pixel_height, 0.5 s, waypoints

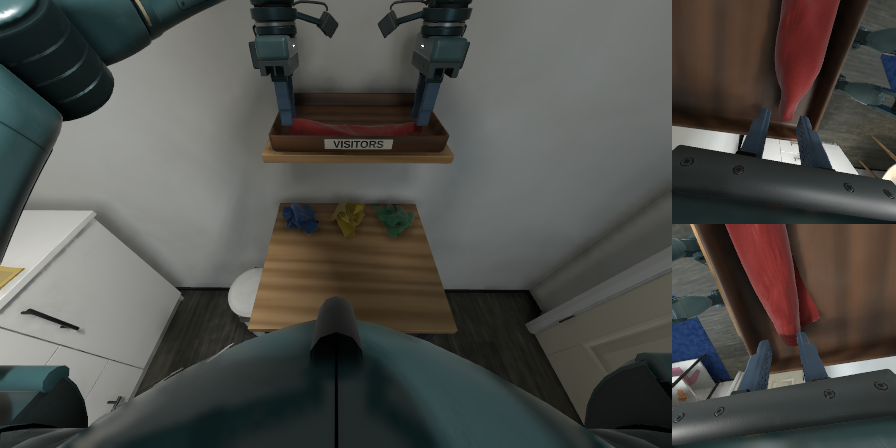R 165 183 452, 0 100 -5, 1 5 100, 32. L -93 184 453, 1 99 -10, 0 -10 -99, 32. Base. Head 0 48. Camera 597, 0 74 67, 100 0 0

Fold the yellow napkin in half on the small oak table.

R433098453534499500503 L278097454530500500500 B500500500 E501500
